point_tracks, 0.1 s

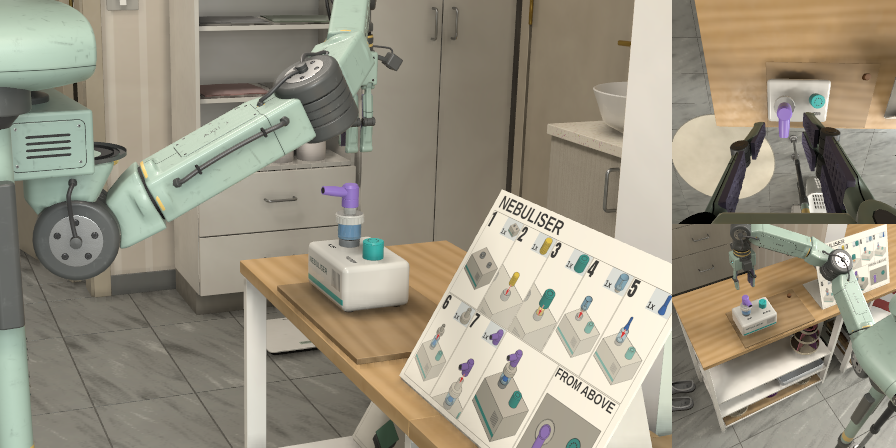R 26 -143 1871, -2 97 26, 38 25 -89, 47. Camera 624, 2 -97 -26
0: (352.3, 65.5, 1.840)
1: (343.1, 133.9, 1.901)
2: (358.8, 141.1, 1.841)

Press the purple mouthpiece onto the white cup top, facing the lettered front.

done
